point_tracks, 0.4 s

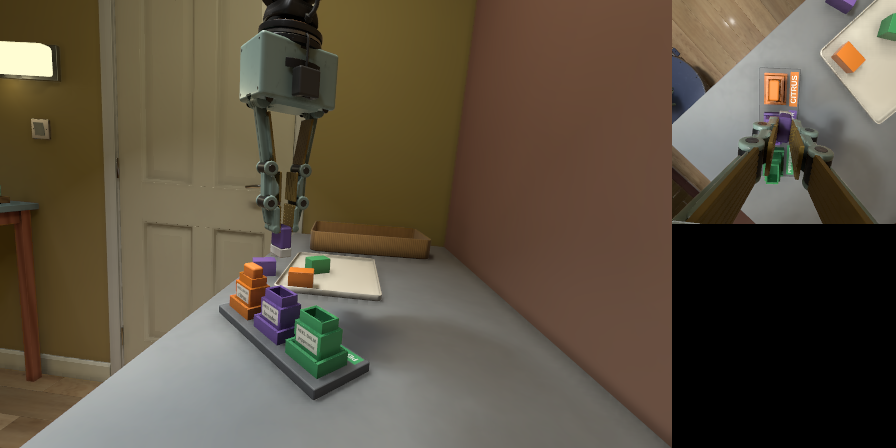R -83 -12 489, -8 98 17, 81 -4 59, 17. Base. Camera 252, 8 -99 -15
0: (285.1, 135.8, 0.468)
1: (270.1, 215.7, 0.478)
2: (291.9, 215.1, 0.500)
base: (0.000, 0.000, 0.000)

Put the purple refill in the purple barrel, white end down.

0: (288.5, 147.9, 0.434)
1: (275.1, 233.8, 0.443)
2: (292.1, 232.5, 0.462)
